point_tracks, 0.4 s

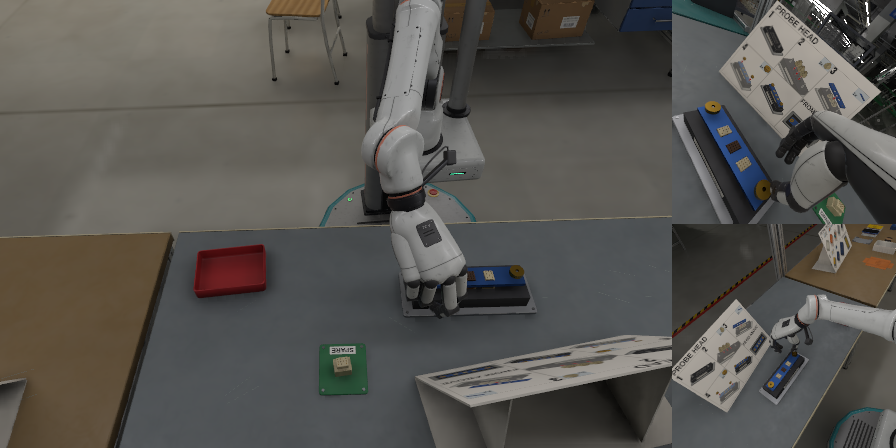R 183 125 885, 4 65 76, 44 67 -60, 40, tips 20 36 177, 33 97 178, 9 97 178, -14 57 94, -31 55 84. Base. Camera 840, -4 -66 -75
0: (438.7, 250.6, 0.794)
1: (422.1, 277.1, 0.903)
2: (439.9, 300.8, 0.867)
3: (0.020, 0.036, 0.177)
4: (0.033, 0.097, 0.178)
5: (0.009, 0.097, 0.178)
6: (-0.014, 0.057, 0.094)
7: (-0.031, 0.055, 0.084)
base: (0.000, 0.000, 0.000)

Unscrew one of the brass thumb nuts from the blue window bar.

0: (452.6, 240.8, 0.806)
1: (434.9, 268.9, 0.914)
2: (452.4, 291.1, 0.879)
3: (0.023, 0.037, 0.176)
7: (-0.030, 0.055, 0.084)
